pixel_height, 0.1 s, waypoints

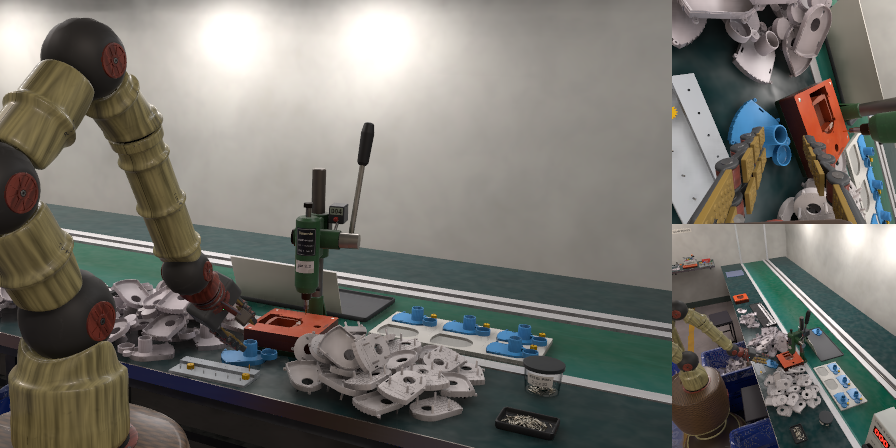R -172 517 1469, 25 62 74, 50 -74 45, 44. Base. Camera 596, 1 20 98, 100 -3 0

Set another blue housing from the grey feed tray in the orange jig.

R240329080511531535500 B500500500
